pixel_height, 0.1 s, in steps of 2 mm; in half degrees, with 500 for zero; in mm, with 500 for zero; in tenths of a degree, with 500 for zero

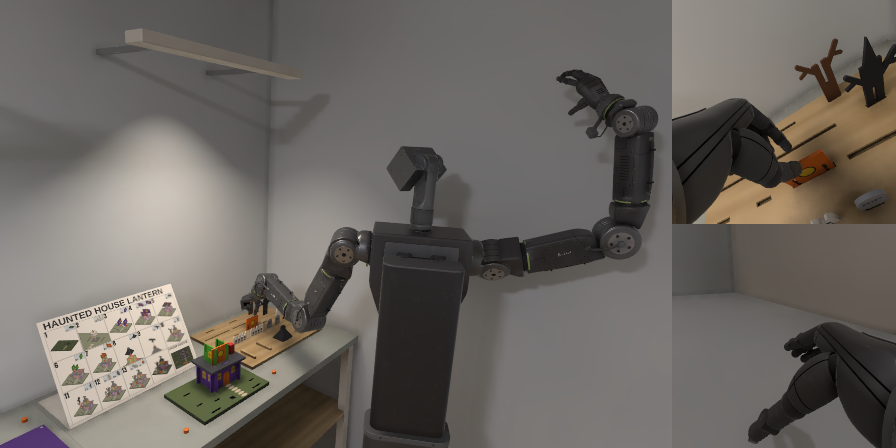R 622 -142 1184, -16 6 99, -45 -89 -2, 81, tips 13 -10 103, 18 89 104, 3 90 105, -11 90 102, -24 88 86. L -305 736 1610, 3 99 15, 86 5 -50, 6, tips 13 -26 104, 13 -52 105, 5 -37 62, -8 -34 56, -18 -33 50. Base. Camera 818, 1 21 98, 100 -6 0

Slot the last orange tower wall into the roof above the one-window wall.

R566094480i500500500m500500500r500500500l500500500 L251311040501500500501t500500500i500500500m500500500r500500500l500500500 B500500500
